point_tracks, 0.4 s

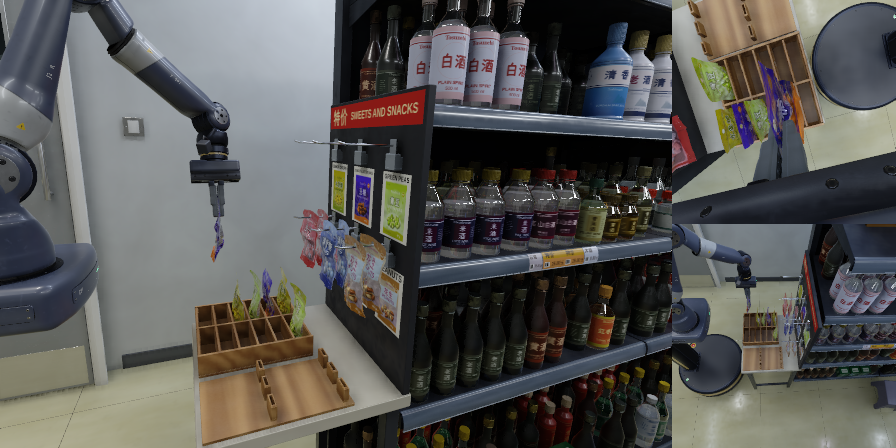R -281 -29 855, 9 100 -3, -93 7 -37, 2. Camera 1203, 3 -97 -22
0: (213.4, 161.0, 0.859)
1: (222.2, 210.5, 0.859)
2: (212.6, 211.1, 0.851)

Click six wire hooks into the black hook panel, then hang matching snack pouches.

0: (230.1, 132.7, 0.813)
1: (240.2, 184.9, 0.813)
2: (231.1, 185.4, 0.806)
